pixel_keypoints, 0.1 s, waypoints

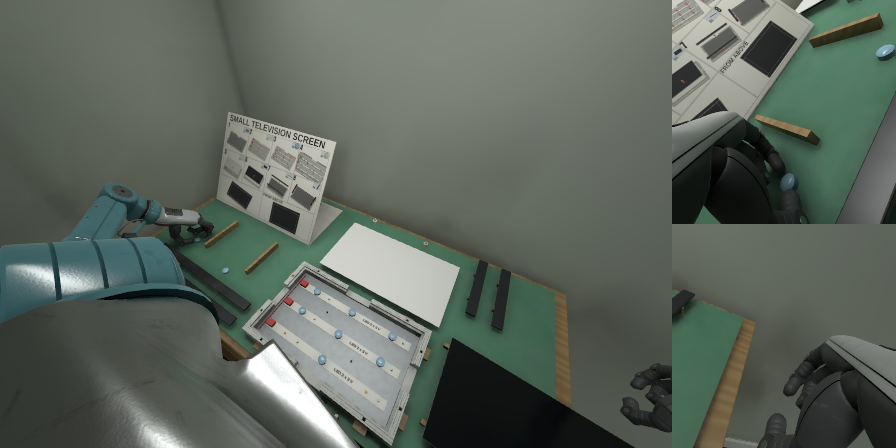R 475 278 396, -11 56 82, 79 -45 41, 13, tips 18 28 106, 17 67 107, 6 44 75. L -418 50 742, 5 70 71, -84 41 -35, 12, tips 17 -28 106, 18 -66 108, 6 -43 75. Base. Head 45 43. Camera 554, 0 -73 -69

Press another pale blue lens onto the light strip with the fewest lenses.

R879756501785766497791740503t501500500i500500500m500500500 L344482505357528501370521505t501501500i500500500m500500500 B500500500 E497500
